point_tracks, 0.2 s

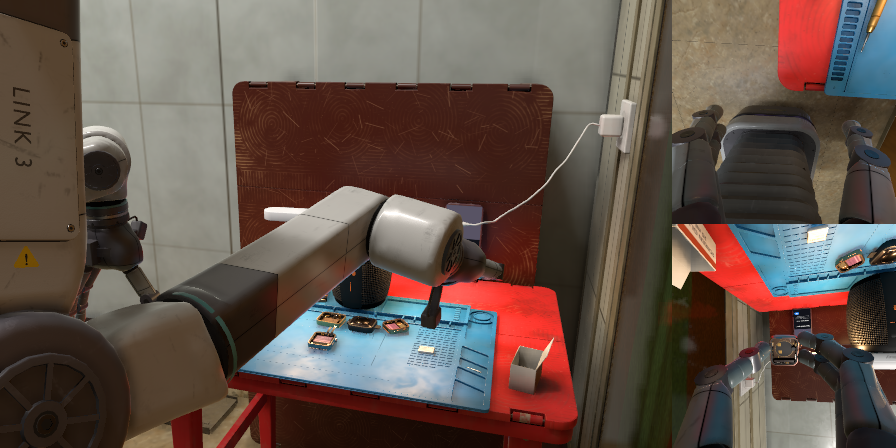R 170 61 772, 38 19 91, -91 -11 40, 29, tips 0 -24 146, 12 23 146, -12 22 146. L -305 139 796, 0 96 28, 96 8 -27, 126, tips 0 75 145, 12 -74 147, -12 -74 147. Camera 419, 0 -96 -28
0: (442.0, 256.1, 0.663)
1: (478.8, 271.0, 0.762)
2: (442.7, 265.7, 0.782)
3: (0.000, -0.024, 0.146)
4: (0.012, 0.023, 0.146)
5: (-0.012, 0.022, 0.146)
10: (107.3, 241.1, 0.763)
11: (162.5, 329.8, 0.776)
12: (73.0, 316.3, 0.816)
13: (0.000, 0.075, 0.145)
14: (0.012, -0.074, 0.147)
15: (-0.012, -0.074, 0.147)

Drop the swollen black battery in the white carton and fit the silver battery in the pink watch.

0: (406.8, 230.4, 0.688)
1: (434.9, 268.9, 0.784)
2: (410.8, 265.6, 0.796)
3: (0.000, -0.016, 0.143)
4: (0.012, 0.018, 0.145)
5: (-0.012, 0.017, 0.145)
10: (107.1, 241.1, 0.762)
11: (162.4, 329.8, 0.776)
12: (72.9, 316.3, 0.816)
